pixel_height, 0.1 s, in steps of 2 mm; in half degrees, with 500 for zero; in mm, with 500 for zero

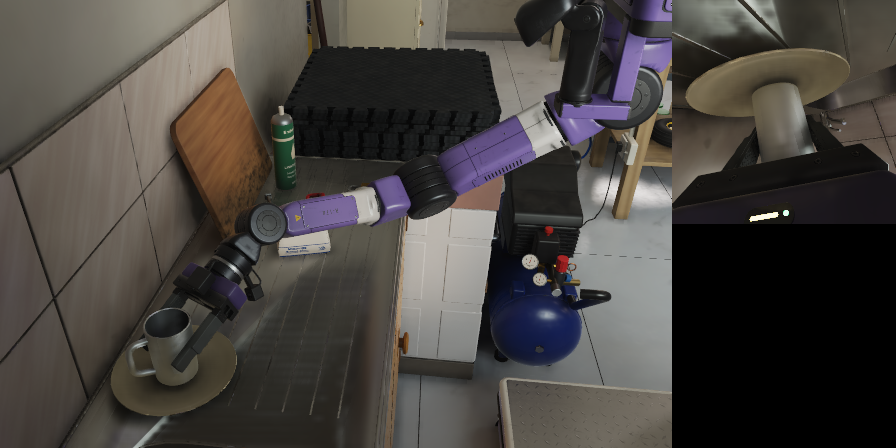R -280 674 699, -54 42 -73, 80 -1 -59, 70. Camera 1550, -1 54 84, 100 2 0

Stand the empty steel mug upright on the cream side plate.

R163352436500500500490
